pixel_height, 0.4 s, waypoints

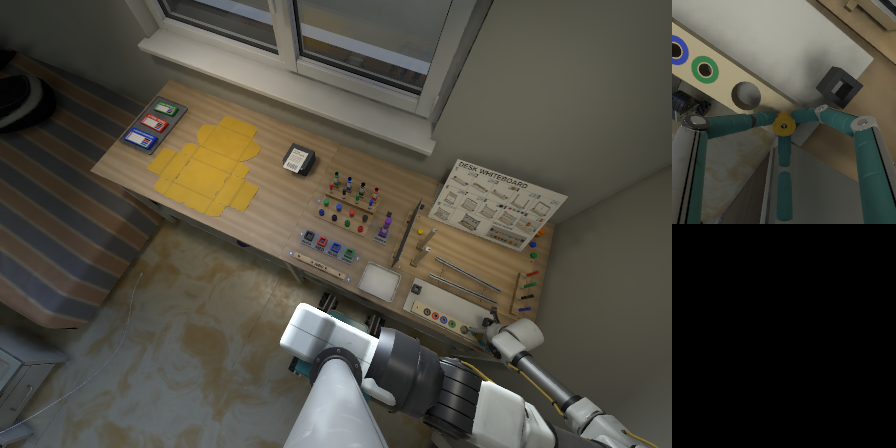R 536 1208 12, 0 100 0, 93 0 -36, 19, tips 0 -16 198, 14 7 199, -13 8 199. Base. Camera 1255, -1 93 36, 100 1 0

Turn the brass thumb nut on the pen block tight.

R478335047500508500512t501527489i459487480m531473481 B500500500
